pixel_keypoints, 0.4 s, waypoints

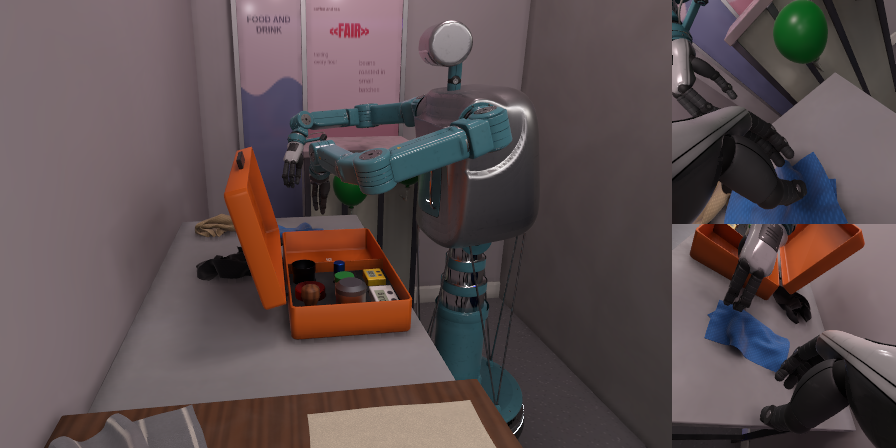R -146 -146 1738, -1 95 31, -34 29 -89, 34, tips 15 22 125, 21 71 126, 4 72 125. L -47 -52 1586, 0 95 31, 24 30 -92, 29, tips 15 -25 124, 21 -68 126, 4 -69 125. Base. Camera 1340, 0 -95 -31

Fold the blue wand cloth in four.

R461385511464433514458439508t500499499i500501501m500500500 L483438527485495530483489524t500500500m500500500 B500501500
